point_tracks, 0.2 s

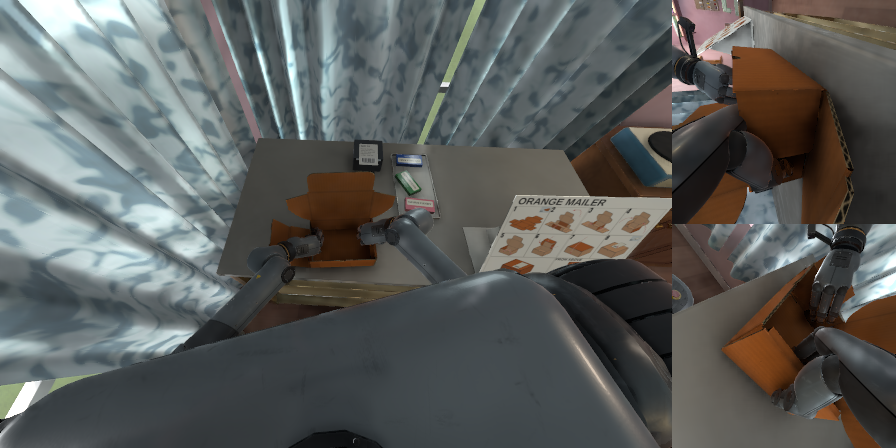R 121 55 776, 10 17 98, -99 6 9, 7, tips 15 34 124, 24 57 124, 6 58 124, -14 58 121. L -84 47 786, 2 -37 93, -100 -1 1, 0, tips 14 -40 122, 24 -53 125, 6 -53 123, -13 -52 121. Base. Head -14 62. Camera 1528, 0 -47 -88
0: (372.2, 234.9, 0.659)
1: (373.9, 238.7, 0.775)
2: (365.9, 239.1, 0.778)
3: (0.015, 0.034, 0.124)
4: (0.024, 0.057, 0.124)
5: (0.006, 0.058, 0.124)
6: (-0.014, 0.058, 0.121)
10: (306.4, 253.6, 0.675)
11: (308.1, 236.5, 0.786)
12: (313.8, 236.6, 0.786)
13: (0.014, -0.040, 0.122)
14: (0.024, -0.053, 0.125)
15: (0.006, -0.053, 0.123)
16: (-0.013, -0.052, 0.121)
base: (0.000, 0.000, 0.000)
head: (-0.246, 1.081)

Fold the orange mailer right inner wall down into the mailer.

0: (370.3, 232.7, 0.664)
1: (372.4, 239.9, 0.778)
2: (366.6, 240.3, 0.780)
3: (0.016, 0.038, 0.122)
4: (0.024, 0.055, 0.123)
5: (0.006, 0.057, 0.124)
6: (-0.014, 0.057, 0.121)
10: (306.2, 255.5, 0.684)
11: (307.8, 238.4, 0.796)
12: (313.6, 238.5, 0.796)
13: (0.022, -0.076, 0.102)
14: (0.022, -0.028, 0.112)
15: (0.006, -0.044, 0.118)
16: (-0.013, -0.048, 0.119)
